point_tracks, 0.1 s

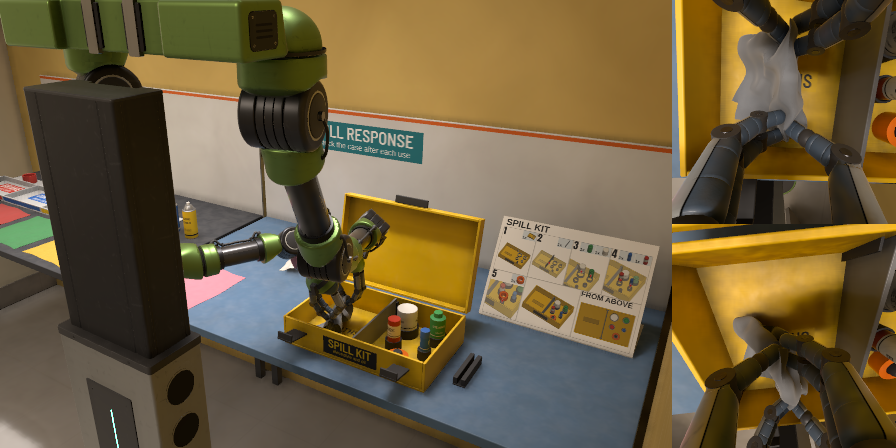R 37 211 1671, 1 95 30, 84 15 -52, 0, tips 0 -11 144, 12 4 147, -12 4 146. L -15 241 1598, 19 81 55, 84 16 -52, 0, tips 0 9 144, 12 -7 145, -12 -6 145. Base. Camera 1736, -1 -93 -38
0: (348.1, 258.0, 1.635)
1: (345.2, 297.1, 1.676)
2: (351.3, 298.6, 1.666)
3: (0.000, -0.011, 0.144)
4: (0.012, 0.004, 0.147)
5: (-0.012, 0.004, 0.146)
10: (320.3, 278.8, 1.531)
11: (332.6, 313.4, 1.592)
12: (326.4, 311.6, 1.603)
13: (0.000, 0.009, 0.144)
14: (0.012, -0.007, 0.145)
15: (-0.012, -0.006, 0.145)
base: (0.000, 0.000, 0.000)

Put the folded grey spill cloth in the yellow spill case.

0: (349.0, 263.8, 1.641)
1: (350.3, 303.9, 1.675)
2: (356.3, 304.8, 1.663)
3: (0.000, 0.008, 0.135)
4: (0.012, -0.012, 0.138)
5: (-0.012, -0.012, 0.138)
10: (321.5, 285.2, 1.536)
11: (337.8, 320.1, 1.589)
12: (331.7, 319.1, 1.601)
13: (0.000, -0.009, 0.134)
14: (0.012, 0.004, 0.140)
15: (-0.012, 0.007, 0.139)
